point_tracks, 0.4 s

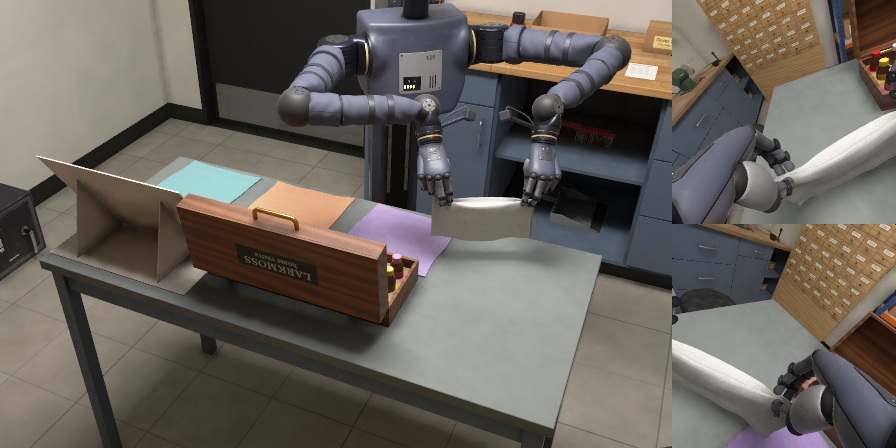R 264 -61 1741, 19 84 51, -4 52 -85, 3, tips 17 40 123, 23 59 125, 6 58 124, -10 43 56, -22 42 51. L 460 -60 1734, -16 84 52, 3 -52 85, 4, tips 13 -40 123, 23 -59 125, 6 -59 125, -11 -43 56, -22 -42 51. Base. Camera 1885, -1 -83 -56
0: (438.1, 153.9, 1.680)
1: (443.5, 195.6, 1.750)
2: (444.4, 200.2, 1.731)
3: (0.017, 0.040, 0.123)
4: (0.023, 0.059, 0.125)
5: (0.006, 0.058, 0.124)
6: (-0.010, 0.043, 0.056)
7: (-0.022, 0.042, 0.051)
10: (540.4, 154.0, 1.672)
11: (524.2, 195.7, 1.744)
12: (526.1, 200.6, 1.724)
13: (0.013, -0.040, 0.123)
14: (0.023, -0.059, 0.125)
15: (0.006, -0.059, 0.125)
16: (-0.011, -0.043, 0.056)
17: (-0.022, -0.042, 0.051)
base: (0.000, 0.000, 0.000)

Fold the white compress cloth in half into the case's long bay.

0: (425.0, 152.0, 1.683)
1: (430.3, 193.2, 1.756)
2: (432.2, 197.2, 1.739)
3: (0.017, 0.055, 0.117)
4: (0.023, 0.051, 0.123)
5: (0.006, 0.052, 0.122)
6: (-0.010, 0.043, 0.057)
10: (522.8, 144.9, 1.706)
11: (507.7, 187.2, 1.774)
12: (510.4, 191.1, 1.757)
13: (0.017, -0.054, 0.117)
14: (0.022, -0.051, 0.122)
15: (0.005, -0.050, 0.121)
17: (-0.021, -0.042, 0.051)
